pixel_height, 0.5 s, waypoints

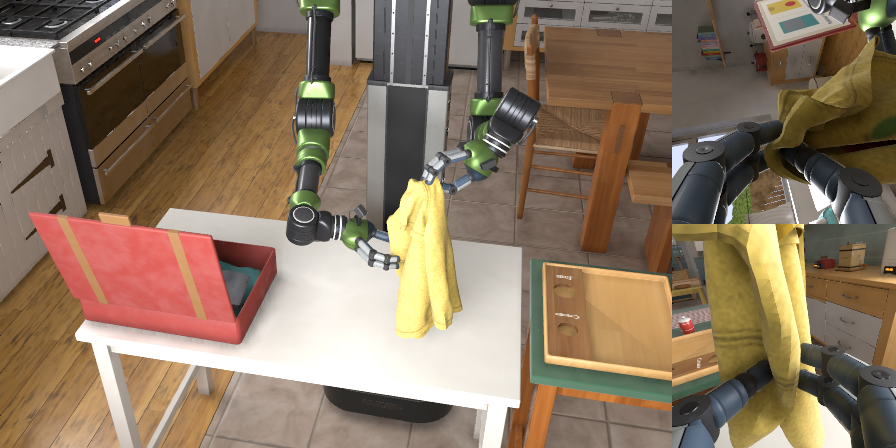R 125 978 1311, 78 17 -60, -60 -1 -80, 14, tips 0 -15 146, 12 18 147, -12 14 147. L 189 772 1298, -90 24 -35, 29 95 -8, 0, tips 0 3 145, 12 -8 147, -12 -8 147. Base. Camera 1232, -1 56 83, 100 1 0

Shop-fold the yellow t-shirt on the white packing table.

R396256254500500500486t500510500i500489500m500489500 L431181460t500469479i500524487m500526485 B500500500
